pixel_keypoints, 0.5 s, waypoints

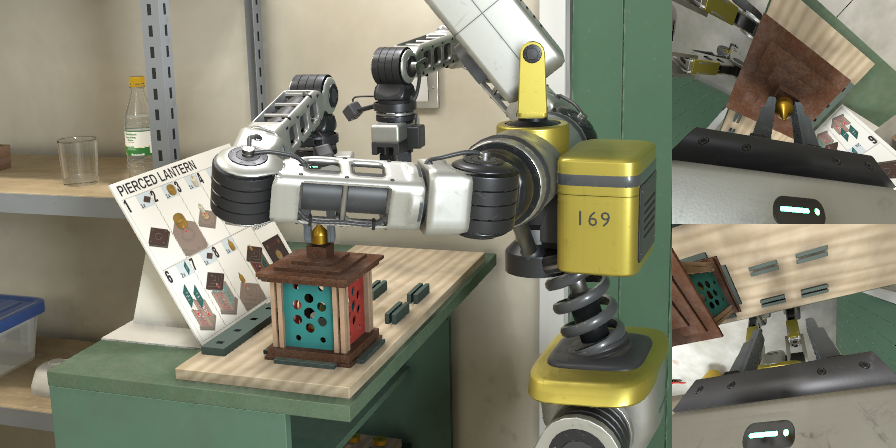R 102 -51 1816, 4 97 23, 37 -23 90, 59. L -25 14 1659, 4 97 23, -100 3 8, 24. Base. Camera 1440, -4 -97 -23

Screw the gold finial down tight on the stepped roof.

R558345500 L479396500463513500502512500 B500500500
